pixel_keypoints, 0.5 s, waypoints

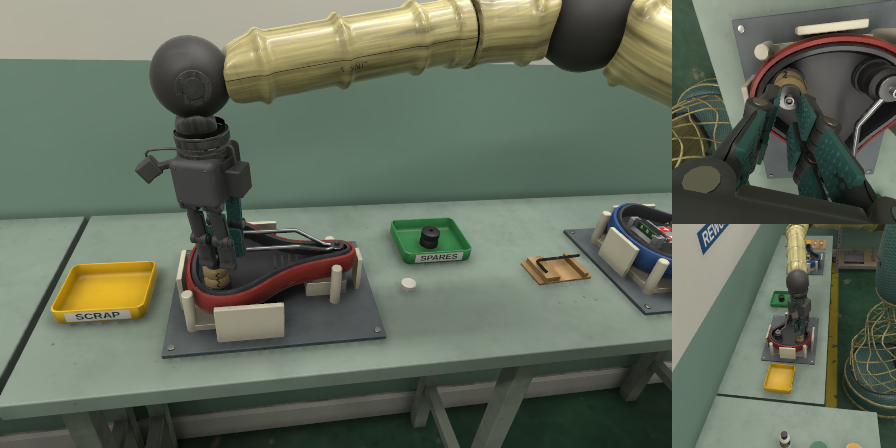R -155 35 621, 1 84 54, 23 -53 82, 18. Camera 511, 5 -83 -56

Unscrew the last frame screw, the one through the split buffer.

R367421495364547504392540472
